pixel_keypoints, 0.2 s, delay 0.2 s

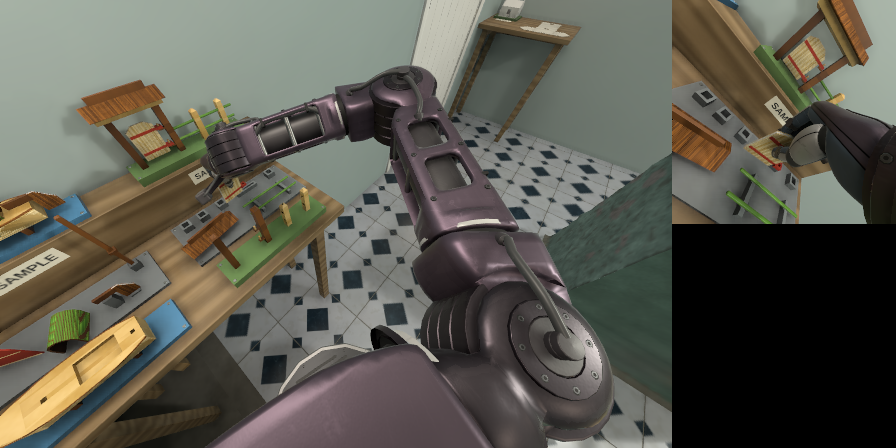R -256 -98 526, -8 36 93, -77 -61 17, 0, tips 12 32 105, 21 44 106, 6 46 105, -8 35 48, -18 35 43. Base. Camera 1284, 0 -58 -81

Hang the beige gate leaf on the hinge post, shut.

R357435363390487389387481390t502513495i498494498m499494498r500501499l500500500 B500500500
